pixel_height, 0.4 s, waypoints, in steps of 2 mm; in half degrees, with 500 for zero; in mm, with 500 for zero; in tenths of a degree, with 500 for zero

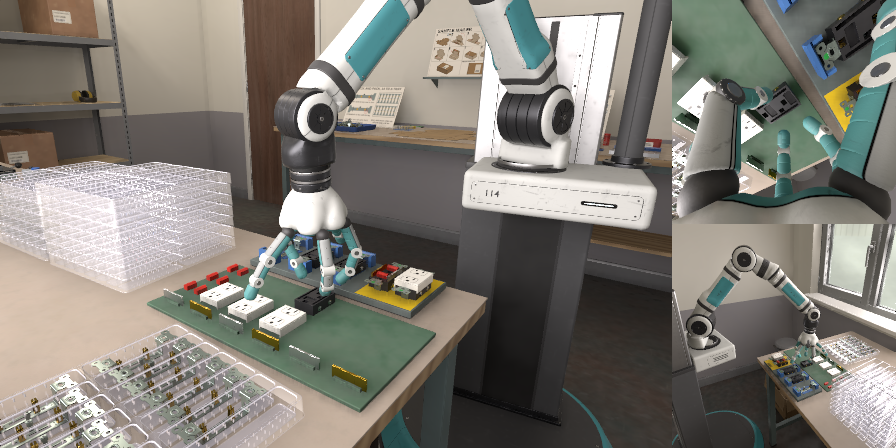R -26 296 656, 6 100 8, 80 0 -60, 53, tips 0 -34 146, 112 -37 129, 20 28 146, -21 28 147, -111 -36 130. Base. Camera 1103, 0 30 95, 100 0 0

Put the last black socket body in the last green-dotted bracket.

R315280400498501499501i499501500m500500500r500500500l499500499 B500500500
